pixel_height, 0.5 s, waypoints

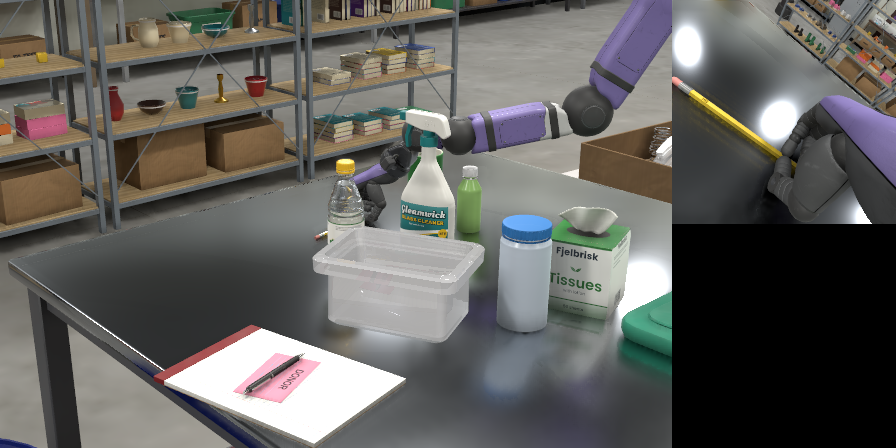R 41 711 1949, -10 99 -13, -82 0 57, 0, tips 18 38 103, 20 53 102, 7 35 84, -9 31 76, -18 32 68. Base. Camera 705, 0 34 94, 100 1 0

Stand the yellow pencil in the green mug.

R359216007500500500501t500503499i501497498m500497492r501498493l502499493 B500500500
